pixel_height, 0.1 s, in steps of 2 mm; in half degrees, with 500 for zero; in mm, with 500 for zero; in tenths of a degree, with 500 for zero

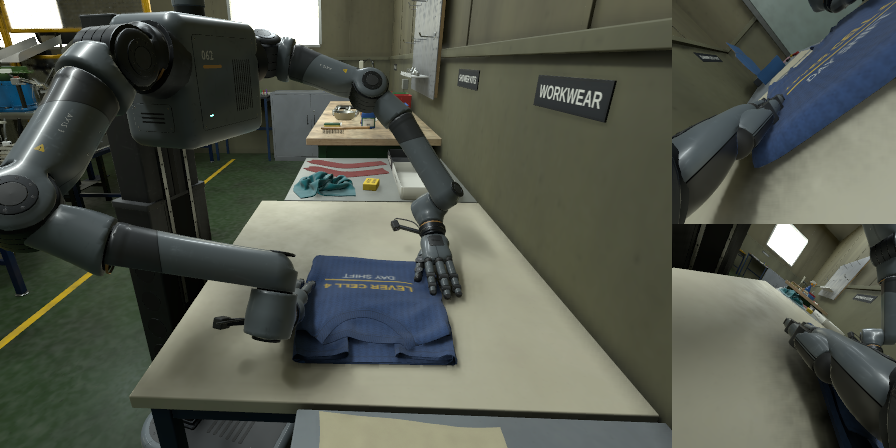R -104 502 652, 0 94 34, 13 -33 93, 28, tips 58 103 74, 33 143 97, 6 153 102, -22 145 96. L 224 503 784, 4 94 -32, 4 32 95, 28, tips 58 -103 74, 33 -143 96, 6 -152 103, -21 -140 103. Base. Camera 1268, 0 39 92, 100 1 0

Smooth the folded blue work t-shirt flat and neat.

R283326383500500499501t500500500i500500500m500501499r500499502 L434291381501500501499t500500500i500502502m500499499r500495494 B500500500
